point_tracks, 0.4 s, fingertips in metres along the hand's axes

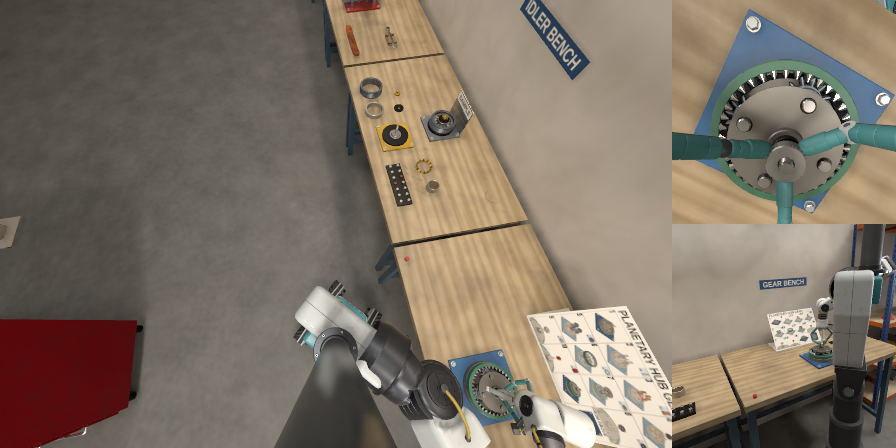R 574 599 885, 0 37 93, -15 -92 36, 28, tips 0 -19 166, 19 10 166, -18 11 166. Base. Camera 1124, 0 -37 -93
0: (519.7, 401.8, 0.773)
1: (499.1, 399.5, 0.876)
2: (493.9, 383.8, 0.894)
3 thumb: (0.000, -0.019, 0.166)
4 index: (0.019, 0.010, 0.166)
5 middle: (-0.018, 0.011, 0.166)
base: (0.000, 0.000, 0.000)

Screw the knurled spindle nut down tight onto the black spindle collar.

0: (519.5, 401.2, 0.775)
1: (493.3, 394.4, 0.883)
2: (499.4, 388.0, 0.890)
3 thumb: (0.000, -0.012, 0.163)
4 index: (0.006, 0.006, 0.161)
5 middle: (-0.007, 0.006, 0.160)
